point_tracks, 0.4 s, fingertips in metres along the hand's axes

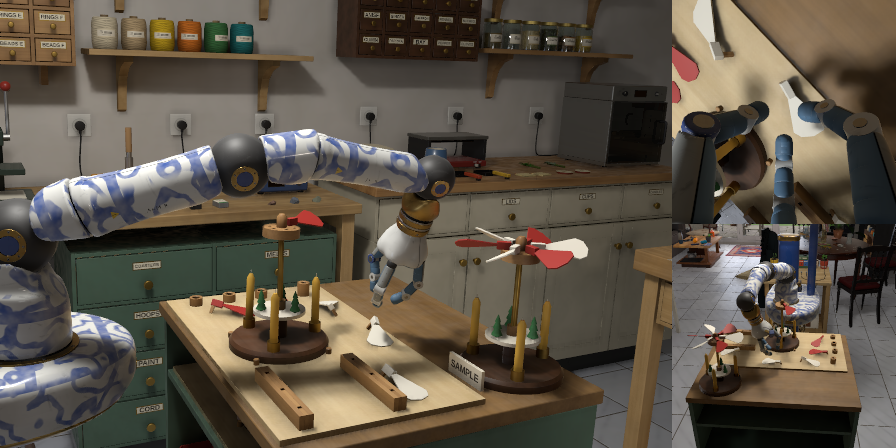R 87 128 1385, -29 81 50, 53 57 -63, 31, tips 0 -24 147, 20 12 147, -20 12 146. Base. Camera 519, 4 -97 -22
0: (404.9, 240.2, 1.325)
1: (374.7, 284.4, 1.401)
2: (390.7, 302.2, 1.369)
3 thumb: (0.000, -0.024, 0.147)
4 index: (0.020, 0.012, 0.147)
5 middle: (-0.020, 0.012, 0.146)
base: (0.000, 0.000, 0.000)

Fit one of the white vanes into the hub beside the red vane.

0: (407.8, 244.9, 1.329)
1: (376.8, 288.2, 1.405)
2: (392.7, 306.3, 1.373)
3 thumb: (0.000, -0.023, 0.147)
4 index: (0.020, 0.011, 0.147)
